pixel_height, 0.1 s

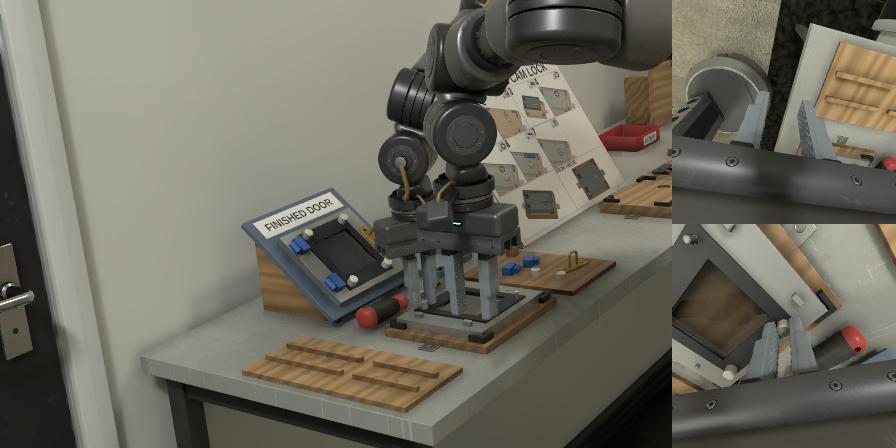R 66 523 1452, 0 100 0, -93 0 -37, 13. L 112 442 1178, 0 100 0, -79 0 62, 31. Base. Camera 560, -3 27 96, 99 11 0

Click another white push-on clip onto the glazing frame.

R421294040500500500487 L473304119 B500500500
